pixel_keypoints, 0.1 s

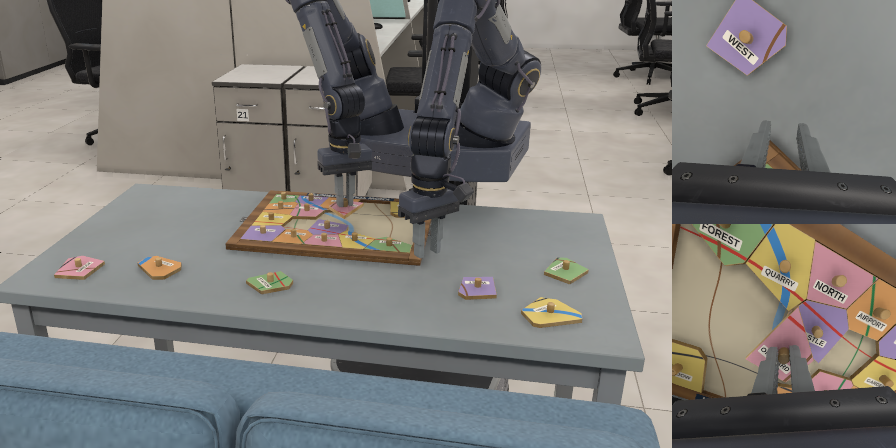R 20 -53 1587, 1 91 41, -95 14 -28, 12. L 177 47 1375, 2 91 41, -85 23 -47, 29. Base. Camera 1450, -2 -91 -41

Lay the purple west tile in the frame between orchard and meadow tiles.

R531392485537468486526471485 L614455486600546487621538485 B500500500
